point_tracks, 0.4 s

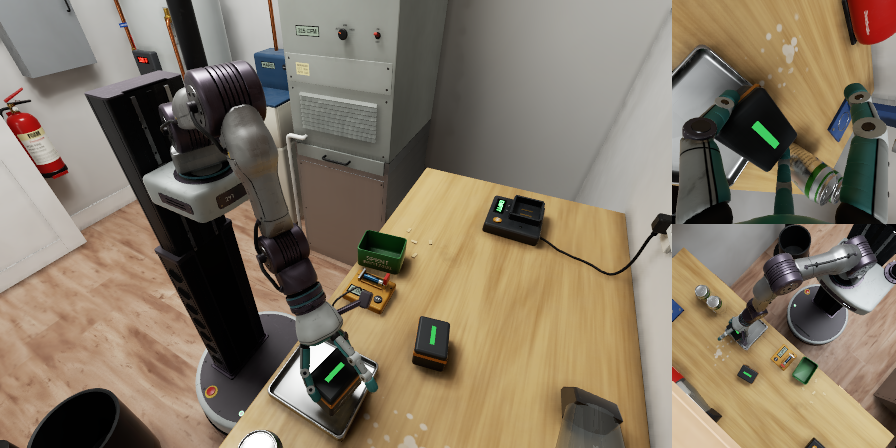R 11 245 536, 41 91 7, -32 21 -92, 101, tips 0 -54 126, 59 34 123, -43 25 128. Camera 630, -4 -78 -63
0: (310.8, 308.9, 0.528)
1: (351.8, 354.1, 0.592)
2: (329.0, 402.3, 0.480)
3: (0.000, -0.054, 0.126)
4: (0.059, 0.034, 0.123)
5: (-0.043, 0.025, 0.128)

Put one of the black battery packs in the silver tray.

0: (310.7, 307.6, 0.528)
1: (350.5, 355.1, 0.586)
2: (330.7, 397.1, 0.488)
3: (0.000, -0.031, 0.125)
5: (-0.018, 0.011, 0.126)
